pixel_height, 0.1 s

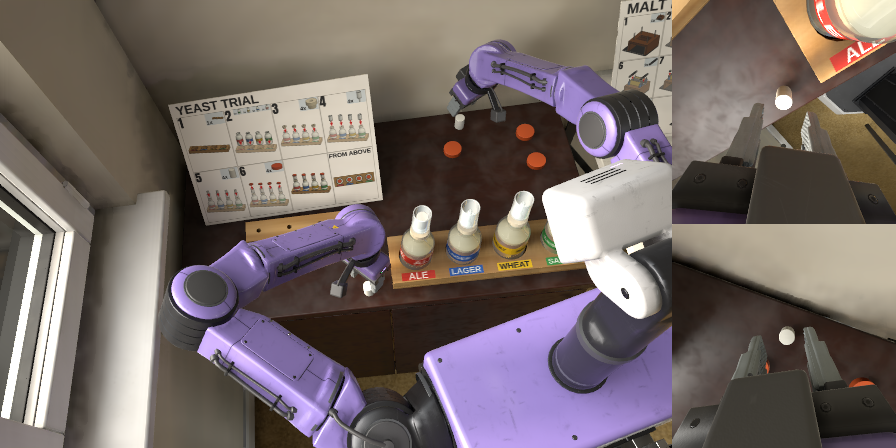R 174 1106 884, -19 94 28, 83 0 56, 44. L -59 1112 461, 0 100 0, 76 0 -65, 44. Base. Camera 1193, -10 88 47, 99 11 0

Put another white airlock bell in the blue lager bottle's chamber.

R461103087 L366277080
